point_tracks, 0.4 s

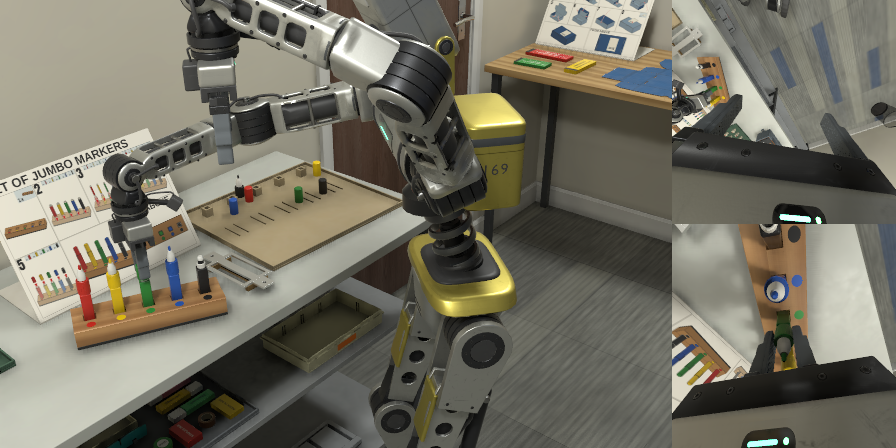R -384 89 1587, 5 88 47, 45 40 -80, 24. L -156 -120 1127, 4 88 47, 14 46 -88, 110. Base. Camera 935, -4 -88 -47
0: (130.9, 214.0, 1.531)
1: (138.1, 263.1, 1.605)
2: (143.9, 273.0, 1.569)
10: (214.5, 53.8, 1.071)
11: (224.6, 155.6, 1.070)
12: (223.2, 121.4, 1.184)
base: (0.000, 0.000, 0.000)

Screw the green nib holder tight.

0: (131.3, 213.9, 1.532)
1: (146.7, 263.3, 1.603)
2: (135.3, 272.7, 1.572)
